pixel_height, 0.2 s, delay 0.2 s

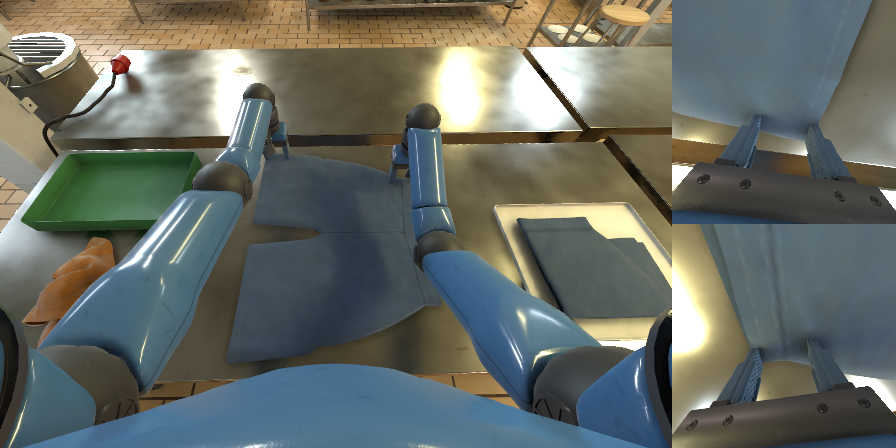R 206 627 571, 0 100 9, -100 0 1, 58. L -195 626 678, 0 98 17, -100 0 0, 58. Base. Head 0 57. Camera 643, 0 84 54, 100 0 0

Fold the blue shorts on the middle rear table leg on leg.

R401178013500500500500 L276154014500500500500 B500500500 E500500
